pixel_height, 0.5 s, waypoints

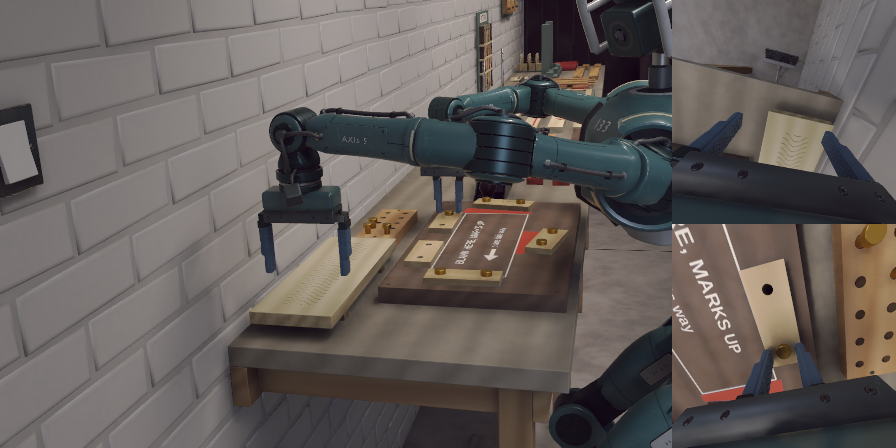R 216 463 1760, 0 100 2, -95 0 31, 32. L -70 397 1211, 1 100 1, -95 0 30, 110. Base. Camera 523, -2 27 96, 100 6 0

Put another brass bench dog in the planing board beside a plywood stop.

R411196089500500500500 L306264126 B500500500
